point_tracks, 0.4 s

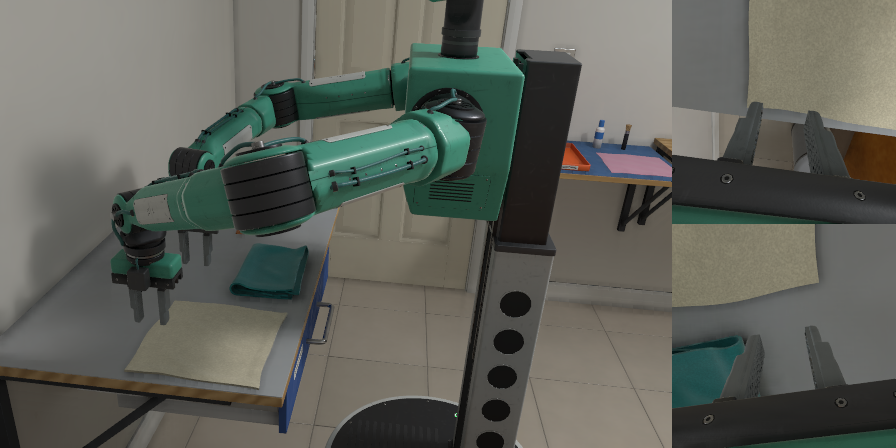R -300 74 1322, -5 91 41, -99 -9 10, 37. L -334 166 1113, -4 91 41, 99 9 -11, 37. Base. Camera 1523, 4 -91 -41
0: (193.0, 205.8, 1.273)
1: (208.5, 258.6, 1.320)
2: (182.9, 256.0, 1.325)
10: (144.8, 255.6, 1.064)
11: (165.8, 316.2, 1.110)
12: (135.7, 312.9, 1.116)
base: (0.000, 0.000, 0.000)

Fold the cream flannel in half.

0: (169.0, 216.0, 1.249)
1: (188.5, 269.0, 1.294)
2: (162.6, 267.6, 1.300)
10: (112.4, 271.4, 1.033)
11: (139.0, 332.8, 1.077)
12: (108.3, 330.8, 1.085)
